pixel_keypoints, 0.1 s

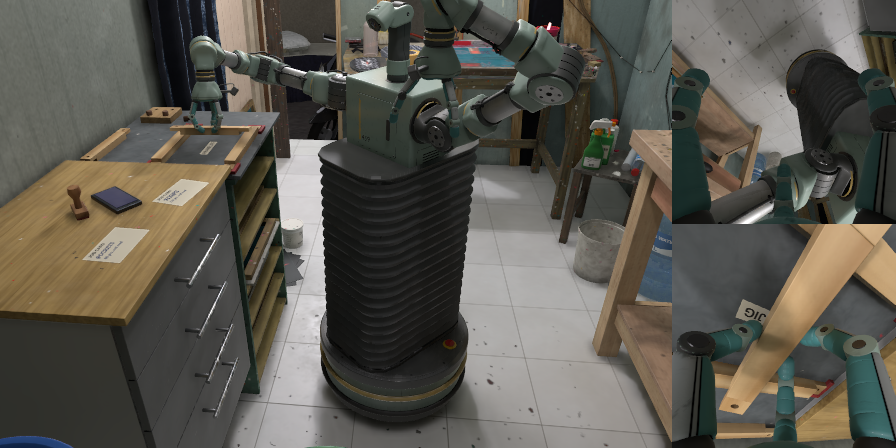R -409 -309 1753, 1 95 32, -13 31 -94, 37, tips 0 -32 146, 19 14 144, -19 14 145. L 203 -221 1132, 2 86 50, -99 -6 14, 142, tips 0 82 147, 71 -41 147, -71 -41 147. Base. Camera 1599, -2 -86 -51

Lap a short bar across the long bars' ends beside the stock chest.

R363309467369367463364370470t500509498i497495498m503495498 L600254500 B500500500
